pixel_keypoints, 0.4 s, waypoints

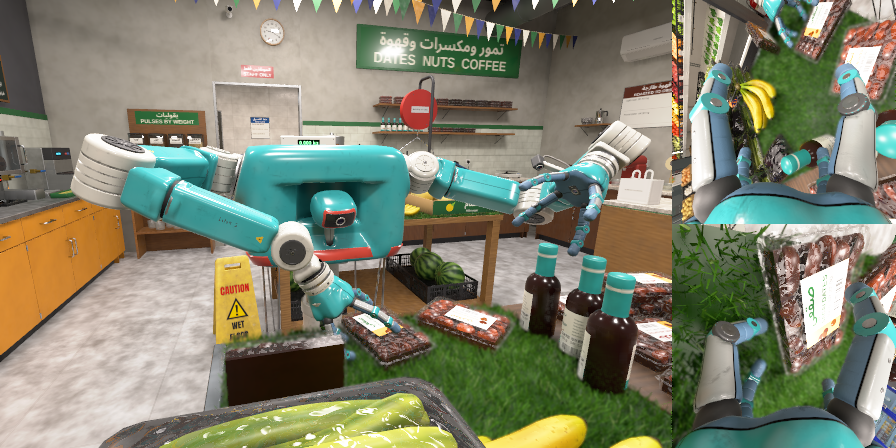R 39 205 622, 53 79 31, 77 -29 -57, 102, tips 0 -33 124, 79 0 118, 0 83 116, -42 0 123. L 371 -9 586, -73 64 -21, -23 6 97, 126, tips 0 73 123, 73 0 123, 0 -73 123, -73 0 123. Camera 369, 0 -98 -22

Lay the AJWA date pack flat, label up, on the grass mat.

R479578481485660482542650477t500501500i500500501m500500501r500500500 L751427500
